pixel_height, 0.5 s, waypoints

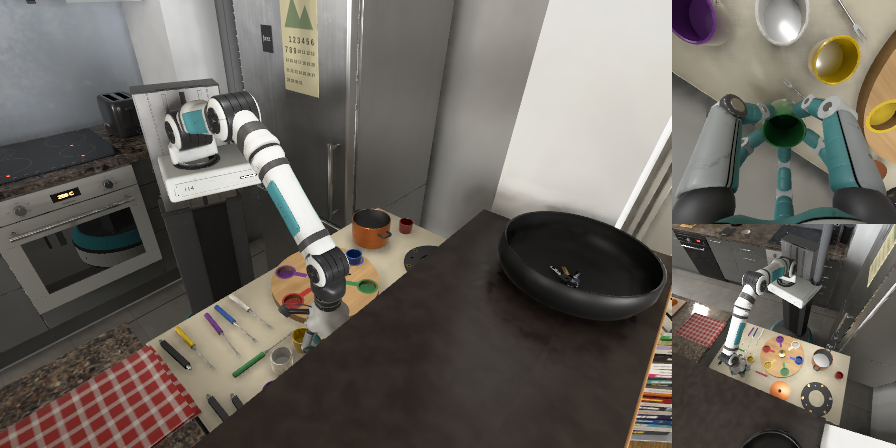R -16 729 568, 0 100 0, 84 0 55, 46, tips 0 -31 146, 30 -11 146, 18 25 146, -18 25 146, -30 -10 145. Base. Camera 809, 0 55 83, 100 0 0

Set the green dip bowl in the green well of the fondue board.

R356288096500475501485t500522489i469513481m480472480r518473482l529512483 B500500500
